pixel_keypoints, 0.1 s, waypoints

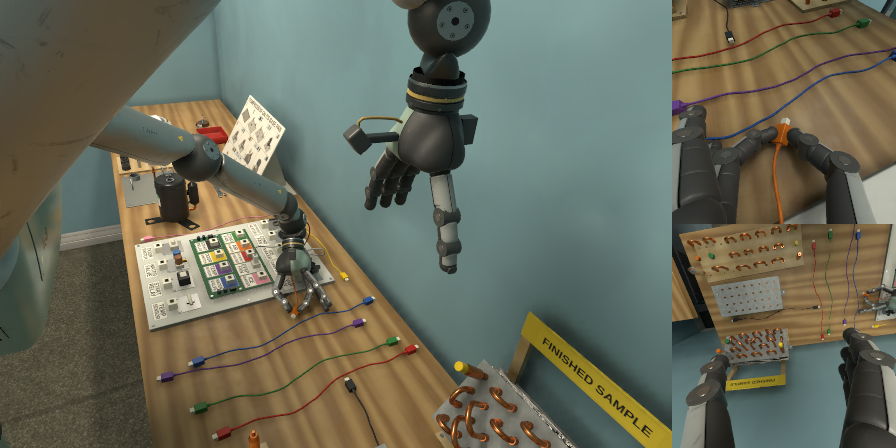R 96 0 549, -5 85 53, -38 -50 78, 126, tips 0 -75 145, 23 74 147, 0 74 147, -23 74 147. L -107 211 1143, 5 94 -33, -100 5 0, 9, tips 0 12 143, 23 -90 139, 0 -14 146, -23 -82 144. Base. Camera 807, 5 -85 -53

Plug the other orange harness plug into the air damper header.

R592358503 L456557501448625501465624501t500512501i500494496m500491500r500493495 B500500500
